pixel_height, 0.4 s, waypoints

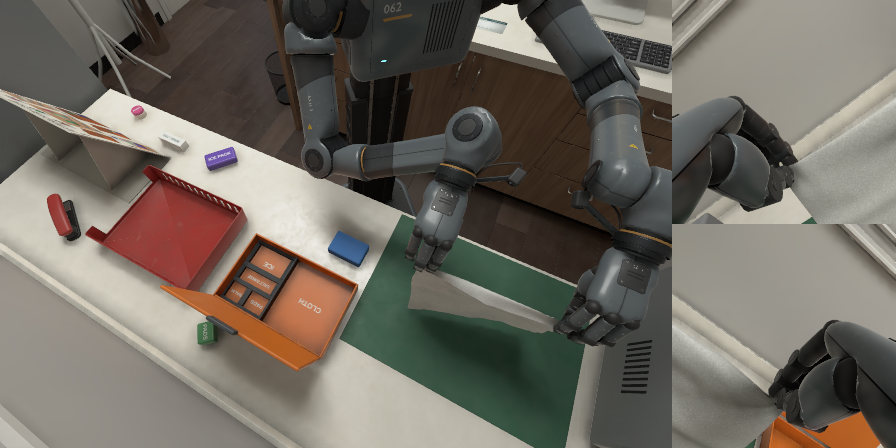R 135 541 195, -16 93 -34, -44 -37 -82, 0, tips 16 49 120, 24 54 125, 6 56 125, -13 48 121. L 338 540 87, -19 93 -33, 45 38 81, 0, tips 17 -47 120, 24 -58 125, 6 -55 124, -13 -50 121. Base. Camera 800, -5 89 45, 100 5 0

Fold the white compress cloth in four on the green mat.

R423270260500500500500t505523487i498479490m500488493r500500500 L565334261500500500500t505476486i498524489m500509496r500500500 B500500500
